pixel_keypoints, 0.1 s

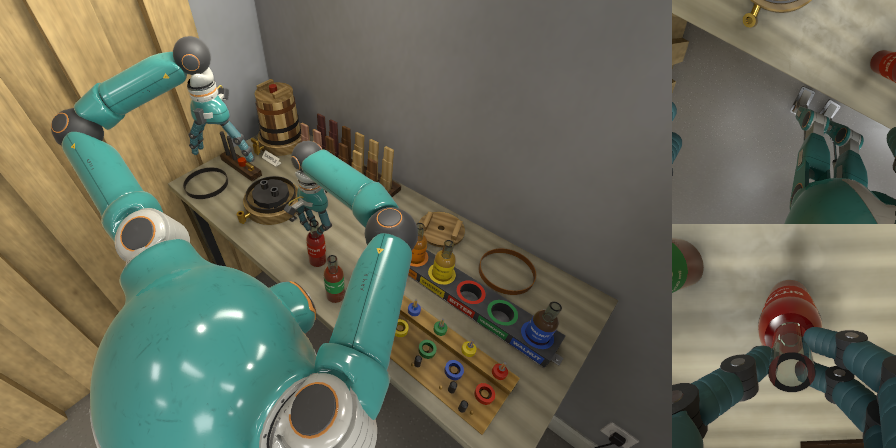R -53 10 1046, 5 69 72, -71 -48 51, 14, tips 0 -14 145, 12 20 146, -12 15 146. L -279 -179 955, 5 69 72, 94 20 -26, 126, tips 0 75 145, 12 -74 147, -12 -74 147. Base. Camera 1726, -5 -69 -72

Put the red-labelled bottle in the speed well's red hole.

R475446484482500489476493482t500515493i500487496m500487495 L372325500 B500500500
